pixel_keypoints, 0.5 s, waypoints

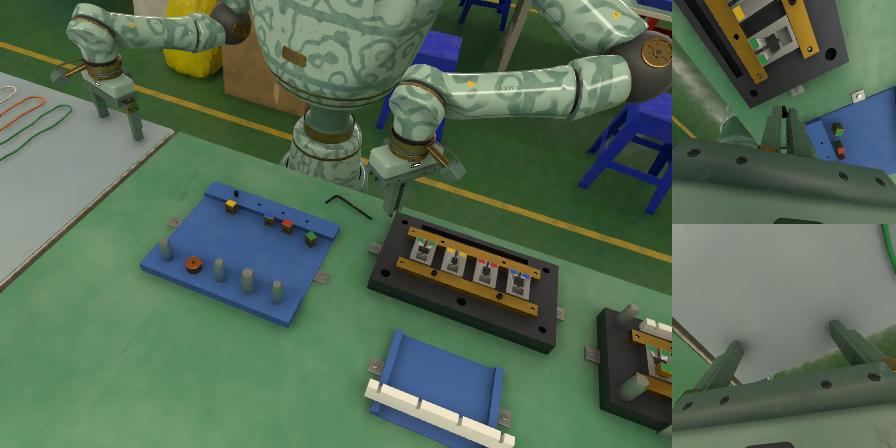R -476 -222 1007, -11 68 73, -80 -49 35, 110. L 99 -34 789, -10 68 73, -87 30 -40, 8. Base. Camera 644, 11 -68 -73

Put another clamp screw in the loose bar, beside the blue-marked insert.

R271274500 L668424474640510477642498479 B500500500
